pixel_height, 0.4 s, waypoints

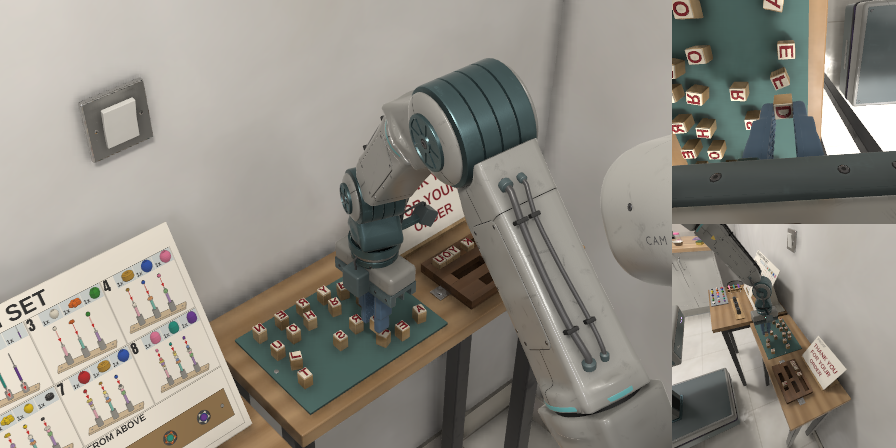R 25 989 967, 0 100 -1, 66 -1 -75, 16. Base. Camera 1056, -2 64 76, 100 3 0

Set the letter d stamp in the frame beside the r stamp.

R456268068500502500484
